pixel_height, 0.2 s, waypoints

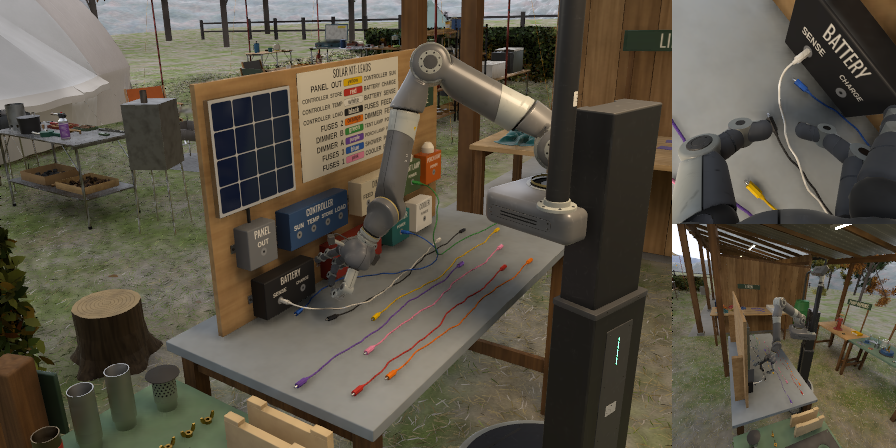R -43 760 1605, -56 83 3, -18 -15 97, 28, tips 0 -27 158, 30 125 157, 0 24 160, -30 124 157. Base. Camera 851, -1 33 94, 100 4 0

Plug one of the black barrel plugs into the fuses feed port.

R334294073498488488501t500500500i500500500m500500500r500499500 B500500500
